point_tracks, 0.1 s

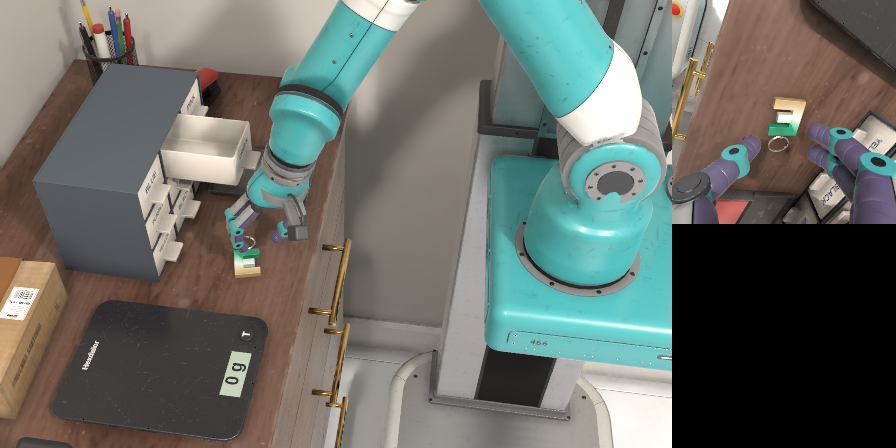R -97 16 1003, -31 64 71, -89 8 -46, 34, tips 0 -25 123, 10 24 123, -10 24 123. Camera 792, 0 -70 -72
0: (283.4, 171.3, 0.918)
1: (278.7, 233.6, 1.015)
2: (239.2, 237.4, 0.990)
3: (0.000, -0.025, 0.123)
4: (0.010, 0.024, 0.123)
5: (-0.010, 0.024, 0.123)

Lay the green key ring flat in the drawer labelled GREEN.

0: (280.9, 171.2, 0.919)
1: (278.4, 233.6, 1.016)
2: (238.5, 238.0, 0.992)
4: (0.010, 0.025, 0.123)
5: (-0.010, 0.025, 0.123)
